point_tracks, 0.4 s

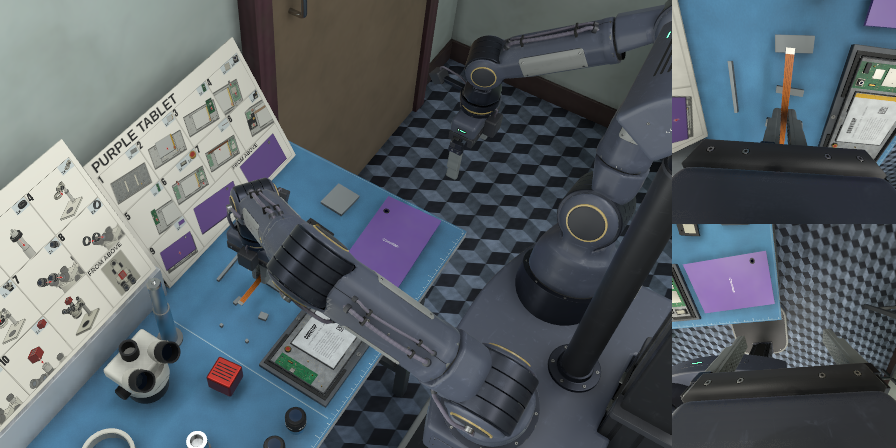R 249 -136 1538, -2 60 80, 55 -66 51, 110. L -141 95 1543, -3 59 80, 85 44 -30, 9. Base. Camera 2161, 2 -60 -80
0: (476.9, 105.5, 1.442)
1: (450.5, 172.7, 1.505)
2: (482.7, 130.0, 1.571)
10: (257.3, 236.3, 1.446)
11: (266.9, 276.7, 1.539)
12: (254.3, 269.7, 1.547)
base: (0.000, 0.000, 0.000)

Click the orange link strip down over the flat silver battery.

0: (476.8, 105.5, 1.442)
1: (450.4, 172.7, 1.505)
2: (482.5, 129.9, 1.571)
10: (300.1, 273.6, 1.406)
11: (307.6, 312.9, 1.498)
12: (295.1, 305.6, 1.507)
